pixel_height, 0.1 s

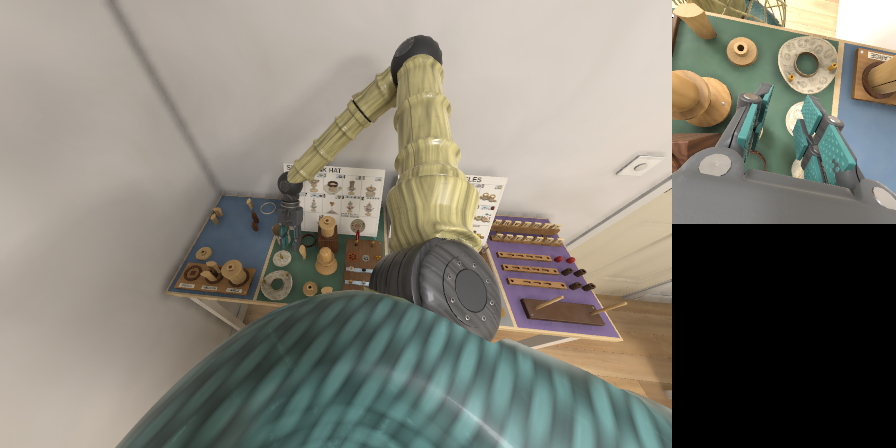R -175 726 461, -8 86 -51, -98 4 22, 36. Base. Camera 849, 0 79 61, 100 0 0

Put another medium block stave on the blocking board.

R297243116493483500500 B500500500
